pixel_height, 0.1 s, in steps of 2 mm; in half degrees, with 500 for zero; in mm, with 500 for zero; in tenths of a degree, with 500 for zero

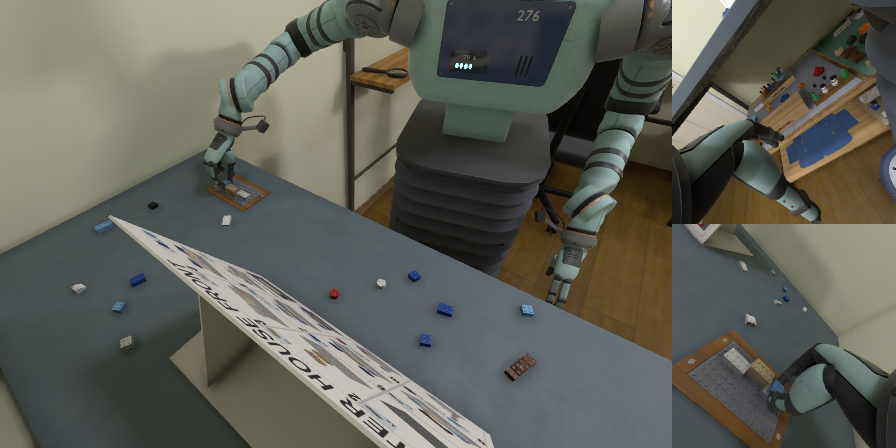R -288 460 659, 0 100 0, -65 0 -76, 4, tips 13 28 104, 13 51 105, 6 38 53. L 472 645 453, 0 100 0, 40 0 92, 81, tips 13 10 103, 18 -89 104, 3 -90 105. Base. Camera 1286, -3 68 73, 100 4 0

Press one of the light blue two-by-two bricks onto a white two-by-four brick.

R225181412500500500496t501513496i502488496m500500500 L549287320500500500500 B500500500
